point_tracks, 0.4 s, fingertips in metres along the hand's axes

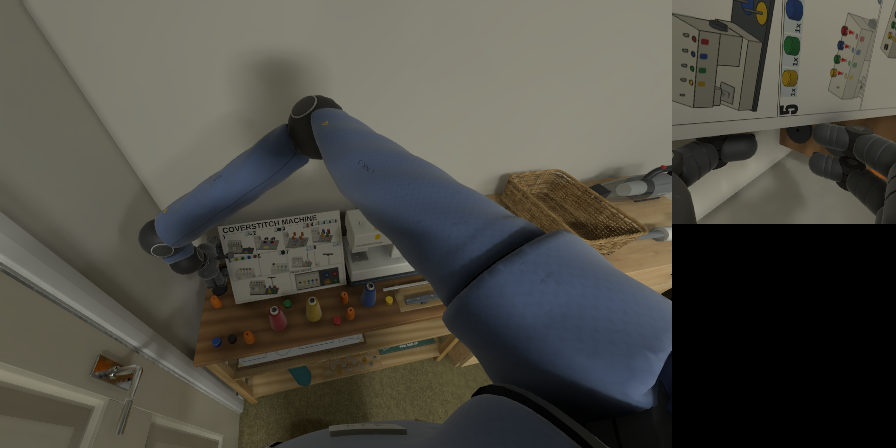R -414 136 903, -12 17 98, 16 98 -15, 48, tips 0 -36 158, 15 34 160, -15 35 160. Base. Camera 879, 0 -70 -71
0: (206.6, 260.1, 0.786)
1: (218.5, 251.7, 0.908)
2: (220.2, 270.6, 0.898)
3 thumb: (0.000, -0.036, 0.158)
4 index: (0.015, 0.034, 0.160)
5 middle: (-0.015, 0.035, 0.160)
base: (0.000, 0.000, 0.000)

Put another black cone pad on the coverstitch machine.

0: (196.4, 260.6, 0.798)
1: (215.8, 257.9, 0.922)
2: (211.5, 277.2, 0.898)
3 thumb: (0.000, -0.037, 0.160)
4 index: (0.015, 0.036, 0.161)
5 middle: (-0.015, 0.036, 0.161)
